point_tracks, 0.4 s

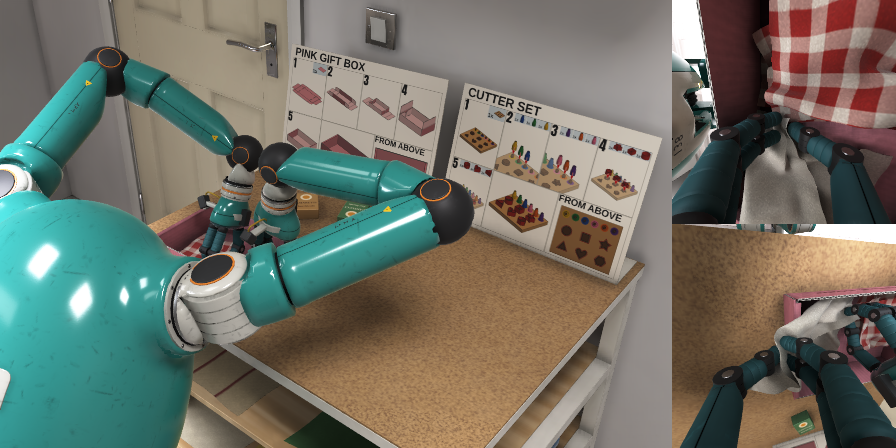R -112 72 1396, -9 72 69, -79 -48 39, 0, tips 0 -8 146, 12 4 147, -12 3 148. L -230 88 1507, -24 95 21, 54 -6 84, 7, tips 0 13 145, 12 -10 147, -12 -11 147. Base. Camera 897, 0 -85 -53
0: (276.7, 214.7, 1.313)
1: (278.1, 264.9, 1.392)
2: (269.8, 259.4, 1.400)
3: (0.000, -0.008, 0.146)
4: (0.012, 0.004, 0.147)
5: (-0.012, 0.003, 0.148)
10: (231.3, 209.7, 1.481)
11: (223.1, 266.7, 1.518)
12: (214.2, 268.1, 1.496)
13: (0.000, 0.013, 0.145)
14: (0.012, -0.010, 0.147)
15: (-0.012, -0.011, 0.147)
base: (0.000, 0.000, 0.000)

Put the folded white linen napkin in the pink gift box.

0: (276.7, 214.7, 1.313)
1: (278.1, 264.9, 1.392)
2: (269.9, 259.5, 1.400)
3: (0.000, 0.012, 0.136)
4: (0.012, -0.012, 0.139)
5: (-0.012, -0.013, 0.139)
10: (232.2, 210.0, 1.482)
11: (223.6, 266.9, 1.519)
12: (216.9, 268.1, 1.502)
13: (0.000, 0.005, 0.146)
14: (0.012, -0.001, 0.147)
15: (-0.012, -0.001, 0.147)
